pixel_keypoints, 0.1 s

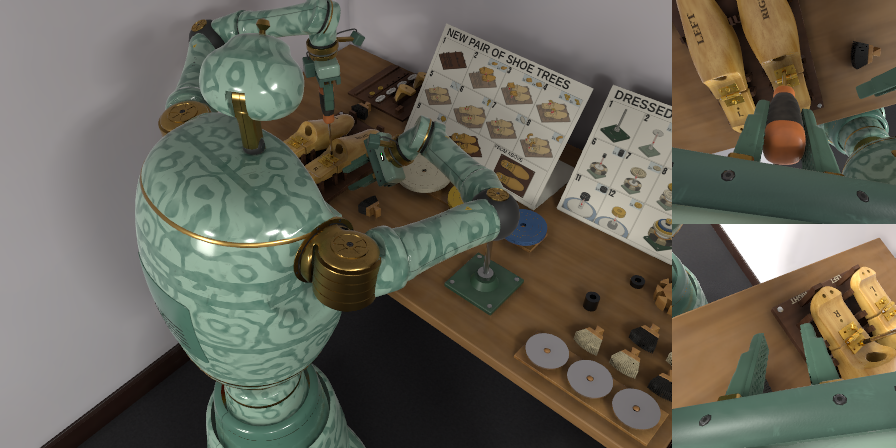R 36 -105 1549, -74 37 57, -30 -93 22, 33. L -20 -283 1560, 6 70 71, 23 68 -70, 29. Base. Camera 1982, -6 -71 -71

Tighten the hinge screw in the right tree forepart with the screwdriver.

R556396500 L486247501490322503491308499 B500500500
